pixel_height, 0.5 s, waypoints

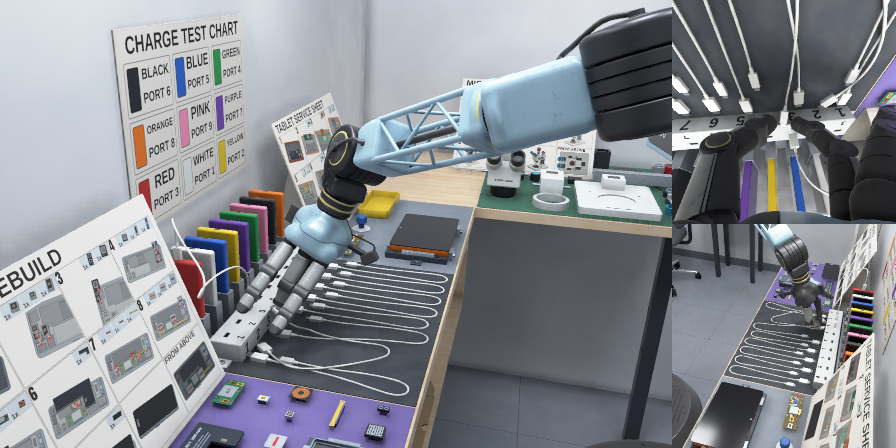R -76 514 988, -42 91 3, -33 -12 -94, 18, tips 0 -22 175, 30 121 160, 0 19 177, -30 125 157. Base. Camera 574, 0 36 93, 100 -1 0

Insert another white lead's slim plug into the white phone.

R290297054483493511501t500500500i500505496m500500500r500501499 B500500500
